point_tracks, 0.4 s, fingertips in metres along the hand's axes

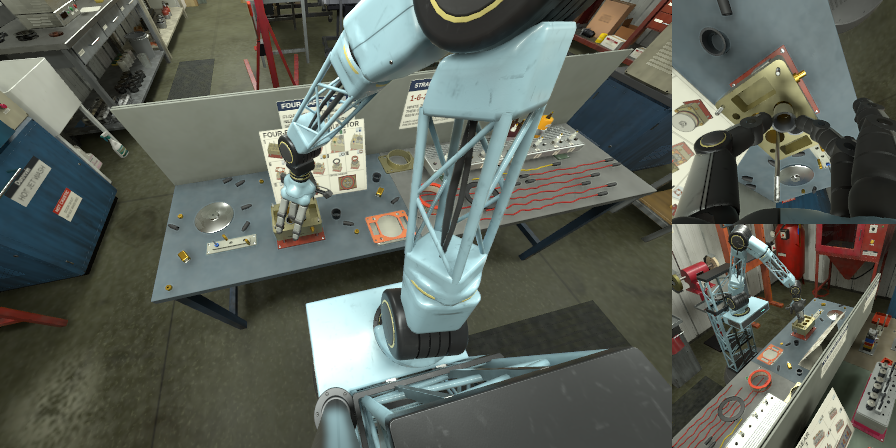R -124 -45 802, -12 54 83, -37 75 -54, 31, tips 0 -28 176, 30 98 175, 0 26 178, -30 98 175. Base. Camera 1614, 0 -55 -83
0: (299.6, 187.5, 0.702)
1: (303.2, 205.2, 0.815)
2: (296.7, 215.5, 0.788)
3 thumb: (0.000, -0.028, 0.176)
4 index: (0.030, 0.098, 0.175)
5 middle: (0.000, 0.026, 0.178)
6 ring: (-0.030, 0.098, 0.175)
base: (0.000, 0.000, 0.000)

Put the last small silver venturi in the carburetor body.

0: (300.5, 190.0, 0.712)
1: (302.8, 208.6, 0.821)
2: (298.3, 215.8, 0.802)
3 thumb: (0.000, -0.018, 0.173)
5 middle: (0.000, 0.011, 0.173)
